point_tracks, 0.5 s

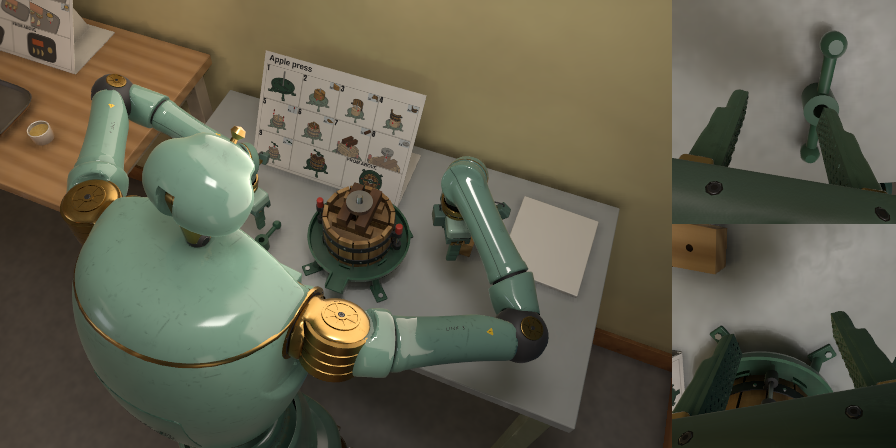R 241 33 1254, 2 54 84, 1 84 -54, 70. L -204 -18 1419, 1 55 84, 75 55 -37, 54. Base. Camera 2015, -2 -55 -84
0: (456.8, 206.8, 1.153)
1: (445.8, 220.8, 1.279)
2: (450.8, 257.0, 1.230)
10: (243.2, 185.7, 1.319)
11: (261.1, 224.1, 1.405)
12: (239.8, 207.3, 1.433)
base: (0.000, 0.000, 0.000)

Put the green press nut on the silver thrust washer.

0: (457.0, 206.8, 1.154)
1: (446.0, 220.8, 1.279)
2: (450.9, 257.0, 1.230)
10: (243.3, 185.6, 1.319)
11: (261.2, 224.0, 1.406)
12: (239.9, 207.3, 1.433)
base: (-0.021, -0.072, 0.106)
